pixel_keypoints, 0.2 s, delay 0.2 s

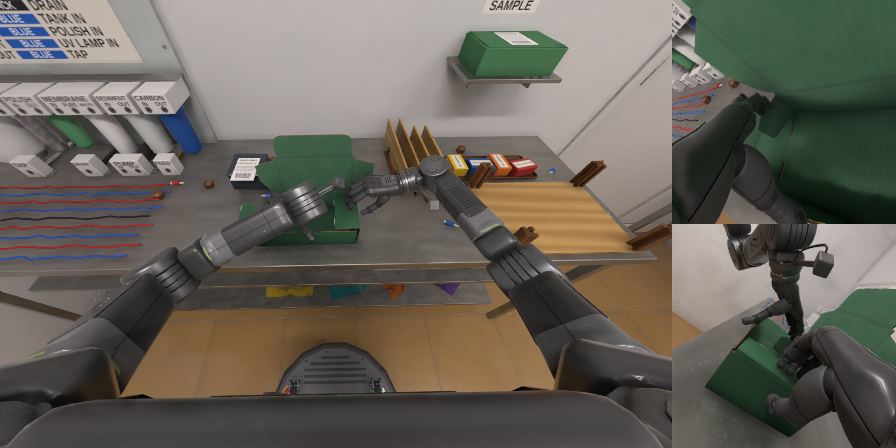R 63 -42 652, -55 54 64, -83 -25 -50, 33, tips 15 22 124, 21 71 125, 4 70 125, -13 72 121, -27 74 109. L -121 -9 651, -3 55 83, 63 65 -41, 96, tips 16 37 106, 21 -129 107, 4 -131 108, -12 -131 105, -31 -125 84. Base. Head -1 51. Camera 574, 0 -59 -80

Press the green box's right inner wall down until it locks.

R539433487524480496511475513t500507499i500498500m500499500r500494500l500494500 L453456516470517509448479512t505498501i500500500m500511506r500500500l500500500 B500500500
